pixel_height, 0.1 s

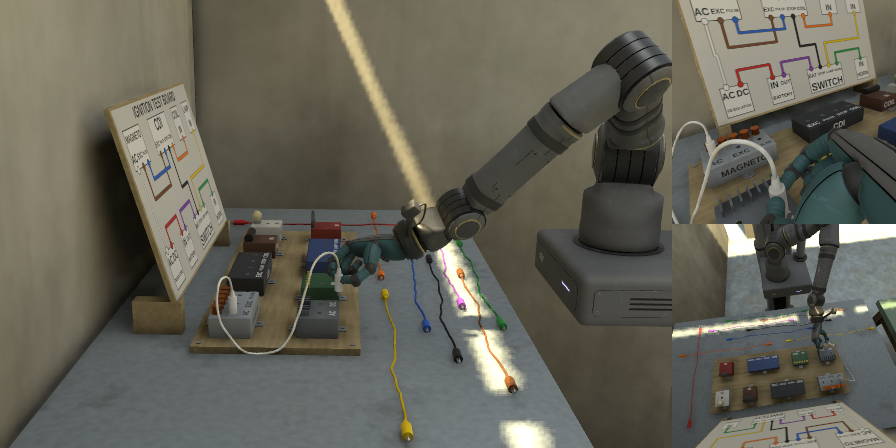R 5 387 1110, -61 62 -49, -63 0 77, 3, tips 15 27 91, 16 48 92, 6 38 53. Base. Camera 470, 0 26 97, 100 -1 0

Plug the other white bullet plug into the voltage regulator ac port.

R327286082500500500497t501515491i503486491m500500500 B500500500
